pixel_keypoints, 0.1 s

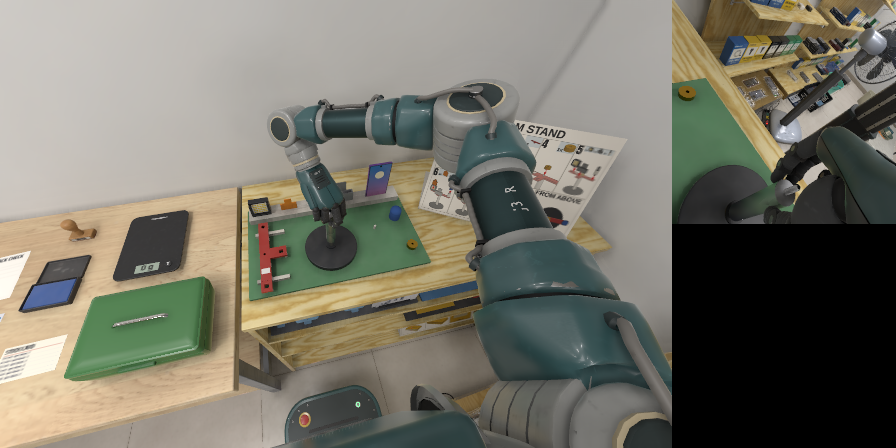R -14 -19 607, 1 59 80, 59 64 -48, 21, tips 15 27 124, 24 63 126, 6 63 125, -10 40 66, -21 39 59. Base. Head -13 53. Camera 632, 0 -60 -80

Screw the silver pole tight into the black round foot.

R492432502491482495496492508t501516496i499495498m499495497r500500497l501500497 B500500500 E500500
